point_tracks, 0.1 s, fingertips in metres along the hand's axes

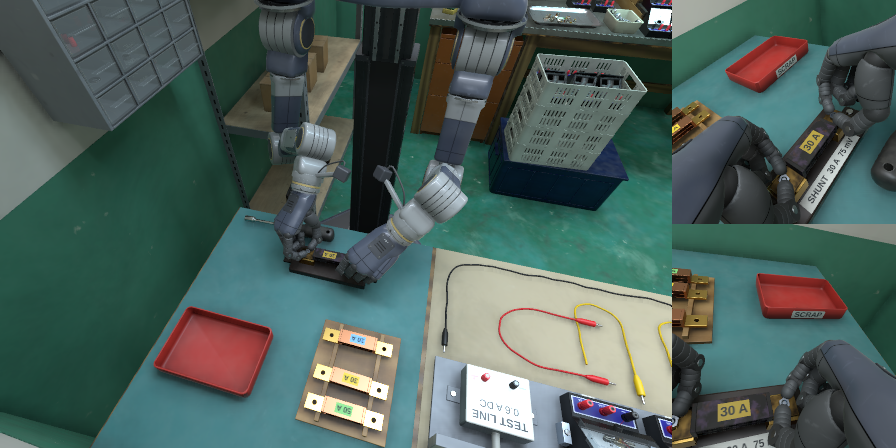R -60 65 724, 26 80 53, -73 53 -43, 0, tips 17 36 106, 18 58 108, 6 43 73, -10 40 64, -21 39 58. L 34 83 707, -25 39 89, 73 -53 43, 0, tips 18 -36 106, 18 -58 108, 7 -43 74, -10 -40 66, -21 -39 59. Base. Camera 633, 0 -64 -77
0: (288.5, 207.1, 0.660)
1: (310.7, 250.4, 0.728)
2: (303.7, 255.6, 0.719)
3 thumb: (0.017, 0.036, 0.106)
4 index: (0.018, 0.058, 0.108)
5 middle: (0.006, 0.043, 0.073)
6 ring: (-0.010, 0.040, 0.064)
7 little: (-0.021, 0.039, 0.058)
10: (370.5, 243.6, 0.601)
11: (354.3, 259.6, 0.711)
12: (347.6, 265.1, 0.703)
13 thumb: (0.018, -0.036, 0.106)
14 index: (0.018, -0.058, 0.108)
15 middle: (0.007, -0.043, 0.074)
16 ring: (-0.010, -0.040, 0.066)
17 little: (-0.021, -0.039, 0.059)
base: (0.000, 0.000, 0.000)

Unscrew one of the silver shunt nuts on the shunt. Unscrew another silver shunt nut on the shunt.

0: (288.3, 207.4, 0.660)
1: (310.7, 250.4, 0.729)
2: (303.7, 255.7, 0.720)
3 thumb: (0.017, 0.038, 0.106)
4 index: (0.019, 0.052, 0.107)
5 middle: (0.006, 0.044, 0.075)
6 ring: (-0.010, 0.040, 0.066)
7 little: (-0.021, 0.039, 0.060)
10: (370.5, 242.9, 0.601)
11: (354.2, 259.5, 0.711)
12: (347.5, 265.0, 0.702)
13 thumb: (0.018, -0.033, 0.106)
14 index: (0.020, -0.053, 0.108)
16 ring: (-0.010, -0.041, 0.067)
17 little: (-0.021, -0.039, 0.060)
